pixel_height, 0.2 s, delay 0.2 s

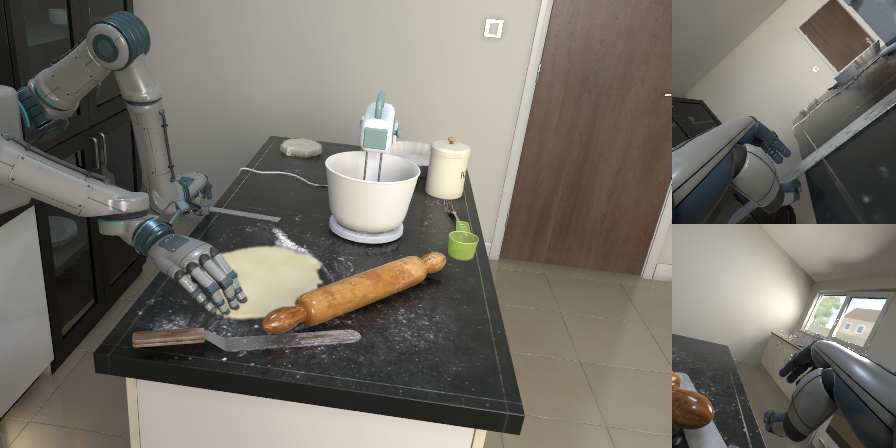R -127 503 815, 58 80 -16, 55 -53 -64, 48, tips 15 16 122, 21 79 123, 5 79 123, -13 80 119, -28 81 107. L -285 608 1433, 11 79 60, -16 61 -78, 32, tips 15 -24 122, 21 -71 123, 4 -71 123, -13 -71 120, -27 -72 108. Camera 616, 3 41 91, 100 -8 0

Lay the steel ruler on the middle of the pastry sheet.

R226298113500500500501t500500500i501500500r500500500l500500500 L202202011500500500468t503471488i500516496m500507497r500504500l500503500
